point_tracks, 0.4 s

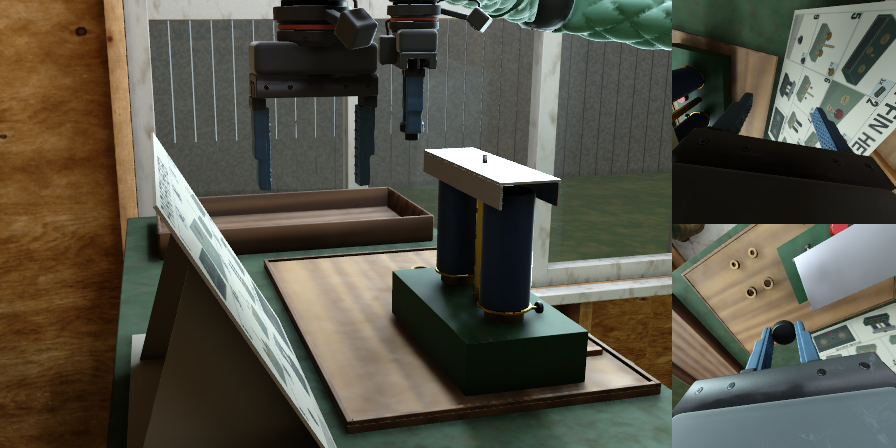R 102 -136 1041, 1 97 25, 2 25 -97, 30. L -21 -47 730, 0 97 24, -97 6 -23, 83. Camera 388, -1 -97 -24
0: (412.8, 29.0, 1.011)
1: (409.0, 119.3, 1.065)
2: (413.3, 123.9, 1.017)
10: (311.7, 41.6, 0.701)
11: (258.3, 175.4, 0.719)
12: (365.7, 170.6, 0.742)

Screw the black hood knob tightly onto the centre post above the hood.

0: (457.4, -1.5, 0.919)
1: (448.0, 99.5, 0.968)
2: (460.3, 102.5, 0.930)
10: (311.8, 41.1, 0.701)
11: (258.4, 174.9, 0.719)
12: (365.8, 170.1, 0.742)
